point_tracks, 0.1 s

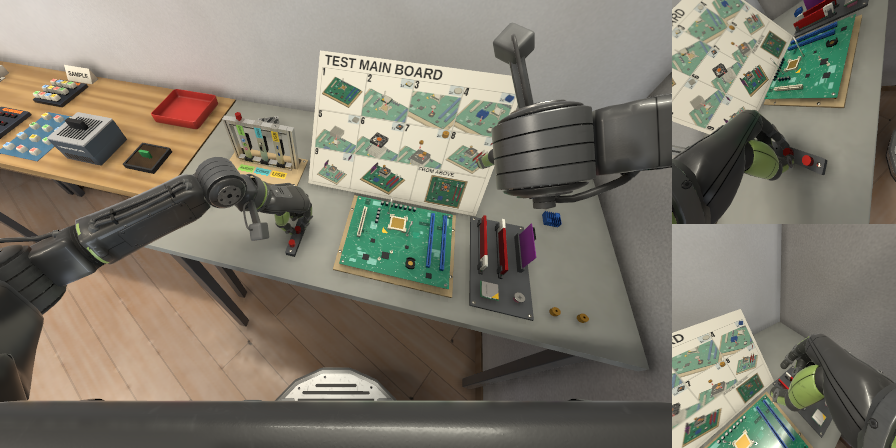R 245 -97 442, -9 -1 100, 97 -23 9, 19, tips 15 23 125, 15 70 125, 6 44 74, -10 40 66, -21 39 60. L -88 9 663, 0 56 83, -86 42 -28, 1, tips 15 -36 124, 16 -60 125, 7 -44 68, -10 -40 60, -21 -40 55. Base. Head 0 56. Camera 586, 0 -56 -83
0: (570.7, 134.2, 0.322)
1: (487.7, 160.5, 0.440)
2: (511.7, 155.1, 0.443)
3: (0.015, 0.023, 0.125)
4: (0.015, 0.070, 0.125)
5: (0.006, 0.044, 0.074)
6: (-0.010, 0.040, 0.066)
7: (-0.021, 0.039, 0.060)
10: (288.9, 192.5, 0.564)
11: (291.7, 228.9, 0.660)
12: (300.0, 225.0, 0.666)
13: (0.015, -0.036, 0.124)
14: (0.016, -0.060, 0.125)
15: (0.007, -0.044, 0.068)
16: (-0.010, -0.040, 0.060)
17: (-0.021, -0.040, 0.055)
base: (0.000, 0.000, 0.000)
head: (0.000, 0.979)

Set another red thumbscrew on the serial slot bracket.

0: (570.7, 134.2, 0.322)
1: (487.6, 160.5, 0.440)
2: (511.6, 155.1, 0.443)
4: (0.014, 0.070, 0.125)
5: (0.006, 0.044, 0.073)
7: (-0.021, 0.039, 0.059)
10: (288.9, 192.5, 0.564)
11: (291.9, 228.8, 0.660)
12: (299.9, 225.1, 0.666)
13: (0.016, -0.047, 0.120)
14: (0.018, -0.049, 0.121)
15: (0.007, -0.044, 0.065)
16: (-0.010, -0.041, 0.057)
17: (-0.021, -0.040, 0.053)
